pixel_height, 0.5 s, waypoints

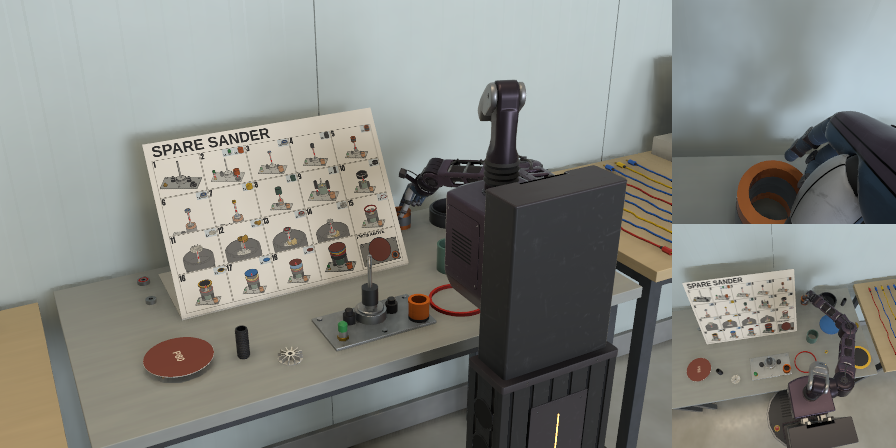R 156 899 2048, -47 88 4, 10 0 100, 49, tips 13 -2 104, 12 81 105, 5 37 62, -9 34 55, -18 33 49. Base. Camera 952, -1 42 91, 100 4 0

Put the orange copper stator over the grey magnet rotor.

R401211045500500500492t500506500i500495500m500500500r500500500l500500500 B500500500
